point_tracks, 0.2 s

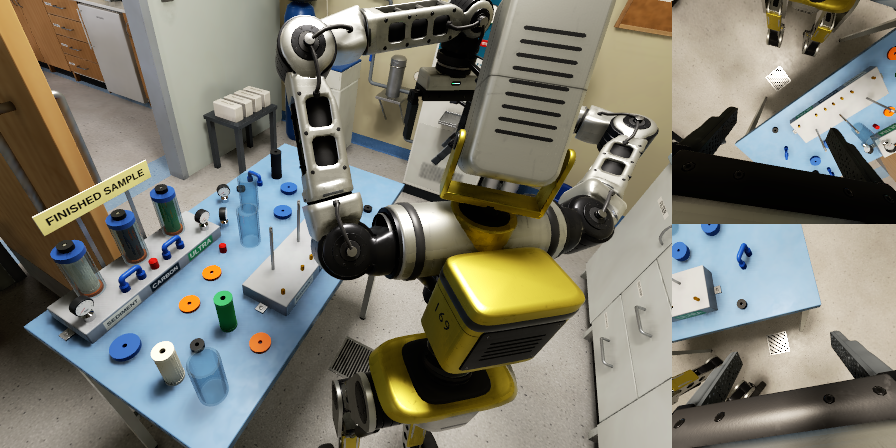R 321 -219 1044, -49 49 72, 47 -55 69, 110. L 204 -191 710, -8 75 65, -97 8 -21, 110. Base. Camera 717, 8 -75 -66
0: (471.1, 123.1, 0.957)
1: (434.9, 159.9, 0.999)
2: (445.9, 142.7, 1.089)
10: (451.3, 70.3, 0.632)
11: (404.5, 131.5, 0.697)
12: (462.0, 130.1, 0.724)
base: (0.000, 0.000, 0.000)

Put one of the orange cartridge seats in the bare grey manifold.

0: (471.7, 123.2, 0.955)
1: (435.3, 160.0, 0.997)
2: (446.3, 142.6, 1.086)
10: (452.1, 70.4, 0.630)
11: (404.9, 131.7, 0.695)
12: (462.6, 130.4, 0.722)
base: (0.000, 0.000, 0.009)
